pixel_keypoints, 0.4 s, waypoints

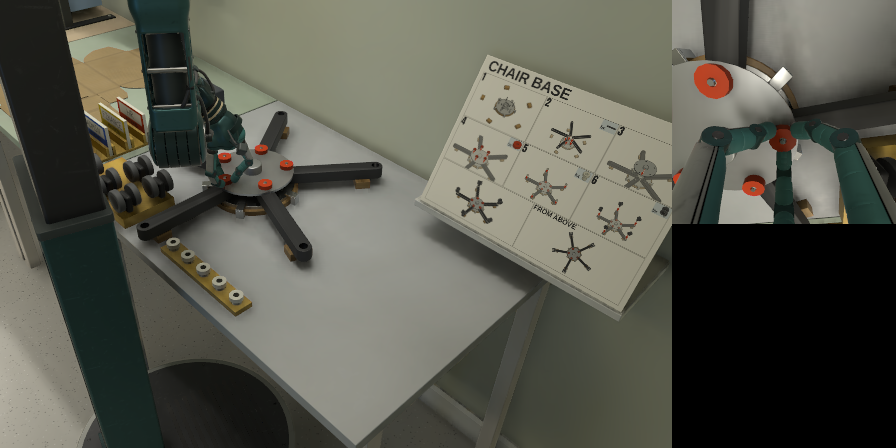R -246 -103 1403, -3 79 61, -99 4 -10, 23, tips 0 -19 150, 15 9 150, -20 11 151. Base. Camera 1640, 4 -79 -61

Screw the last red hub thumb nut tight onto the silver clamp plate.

R385357501395430497384426505t500525486i468482474m537479471 B500500500
